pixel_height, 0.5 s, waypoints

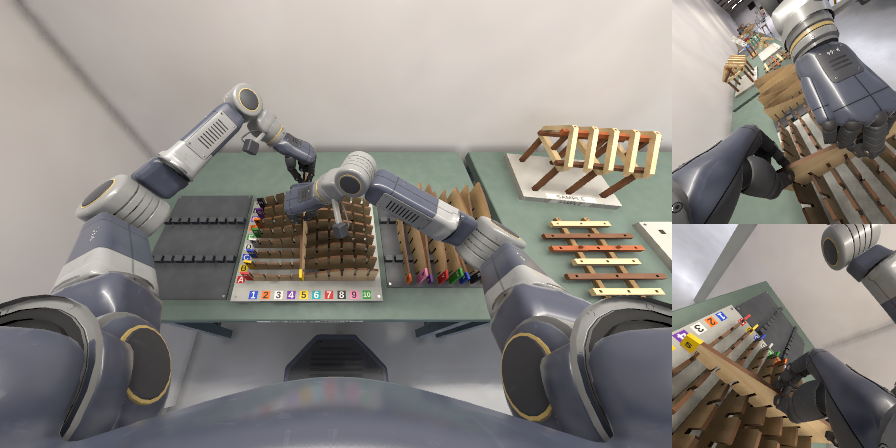R -91 504 343, -8 96 25, -100 -7 -4, 1, tips 15 39 124, 24 55 125, 7 55 126, -10 43 56, -22 42 51. L -92 478 454, -1 100 -7, -100 -1 -1, 0, tips 16 -40 124, 16 -55 125, 6 -45 62, -10 -43 56, -22 -42 51. Base. Head 0 57. Camera 664, 0 84 54, 100 0 0

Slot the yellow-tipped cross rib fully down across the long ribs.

R302219150500500500499t502520492i497489496m499489494r500500500l500500500 L303182175501500501500t506480491i503517492m500500500r500501500l501501501 B500500500
